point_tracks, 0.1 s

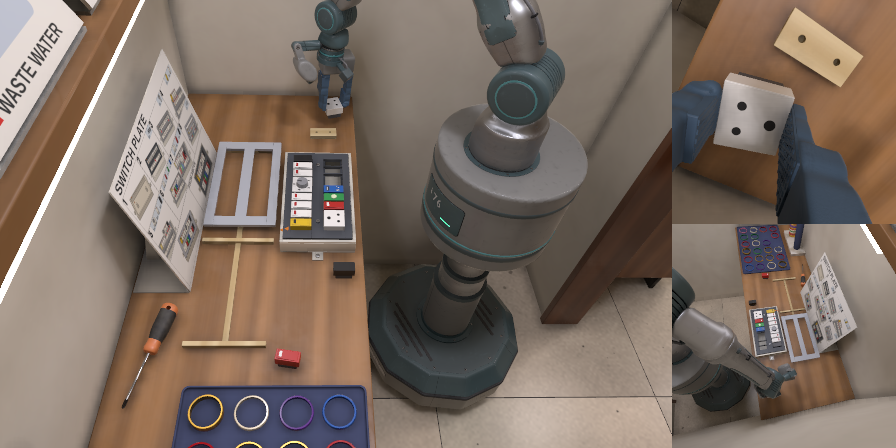R -30 -323 1346, -12 66 74, -95 15 -29, 43. Base. Camera 1731, 4 -65 -76
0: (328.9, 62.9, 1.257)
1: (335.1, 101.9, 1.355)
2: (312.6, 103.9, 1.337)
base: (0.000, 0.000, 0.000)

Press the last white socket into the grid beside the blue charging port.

0: (329.4, 64.7, 1.202)
1: (334.4, 105.6, 1.298)
2: (314.0, 106.6, 1.285)
